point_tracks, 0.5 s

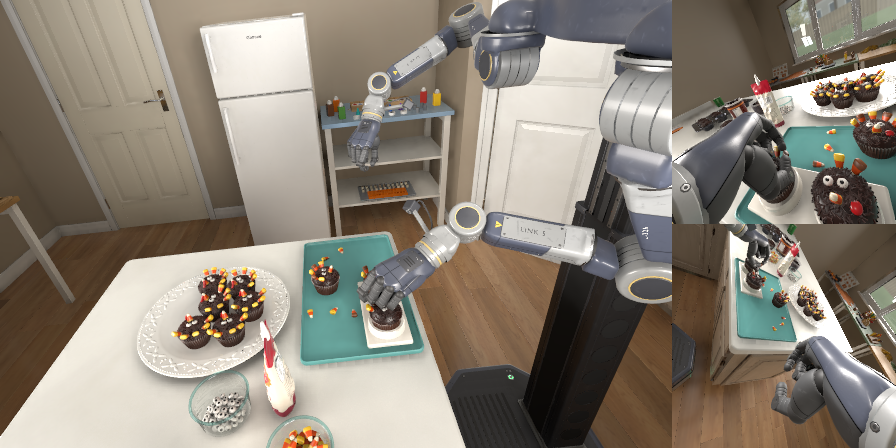R 97 -161 1076, 9 85 51, -53 48 -70, 9, tips 18 30 107, 18 64 108, 6 43 74, -10 41 66, -22 39 60. L 68 153 722, -41 77 49, 73 -4 69, 1, tips 18 -34 106, 19 -57 108, 6 -44 68, -10 -41 60, -21 -40 55. Base. Camera 575, -10 -85 -52
0: (365.9, 128.0, 1.014)
1: (370.2, 166.4, 1.086)
2: (365.6, 170.1, 1.066)
3: (0.018, 0.030, 0.107)
4: (0.018, 0.064, 0.108)
5: (0.006, 0.043, 0.074)
6: (-0.010, 0.041, 0.066)
7: (-0.022, 0.039, 0.060)
10: (400.1, 256.3, 0.663)
11: (373.2, 299.3, 0.729)
12: (366.0, 301.3, 0.714)
13: (0.018, -0.034, 0.106)
14: (0.019, -0.057, 0.108)
15: (0.006, -0.044, 0.068)
16: (-0.010, -0.041, 0.060)
17: (-0.021, -0.040, 0.055)
base: (0.000, 0.000, 0.000)

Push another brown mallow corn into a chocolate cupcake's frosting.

0: (365.8, 128.1, 1.014)
1: (370.1, 166.5, 1.086)
2: (365.5, 170.2, 1.066)
3: (0.018, 0.029, 0.107)
4: (0.017, 0.064, 0.108)
6: (-0.010, 0.041, 0.065)
7: (-0.021, 0.039, 0.060)
10: (399.4, 255.6, 0.664)
11: (372.0, 298.7, 0.729)
12: (365.3, 300.6, 0.715)
13: (0.017, -0.037, 0.105)
14: (0.019, -0.055, 0.106)
15: (0.006, -0.044, 0.069)
17: (-0.021, -0.041, 0.054)
